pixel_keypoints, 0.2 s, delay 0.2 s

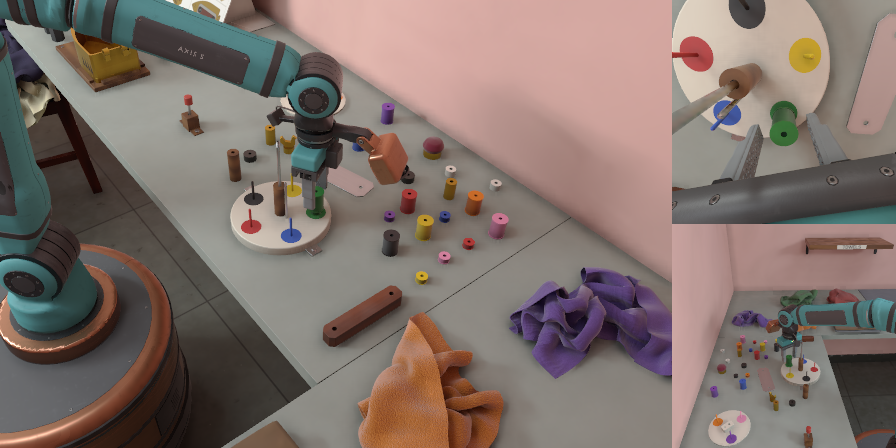R -37 -58 1150, -2 72 69, 35 -64 69, 51. Base. Camera 817, 3 -73 -69

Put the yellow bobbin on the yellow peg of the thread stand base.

R502364456496464461504431458 B500500500
